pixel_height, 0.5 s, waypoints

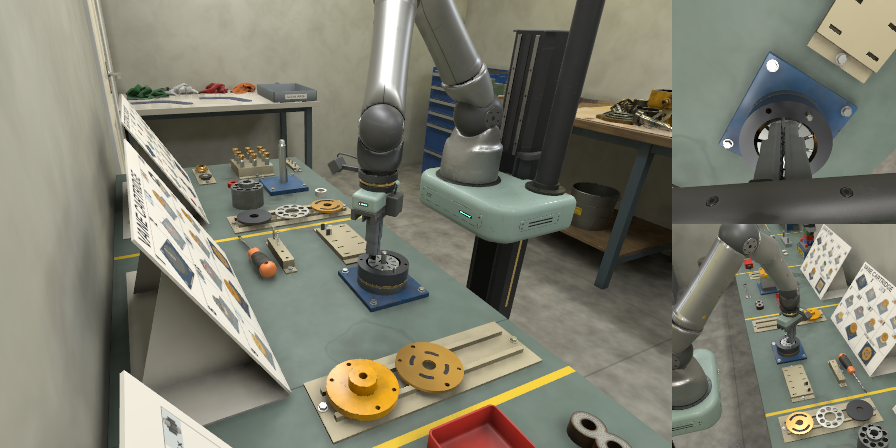R 78 370 699, 0 100 0, 48 0 88, 2. Base. Camera 447, 1 42 91, 100 -2 0

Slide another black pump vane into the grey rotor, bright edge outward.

R372250069500500500498
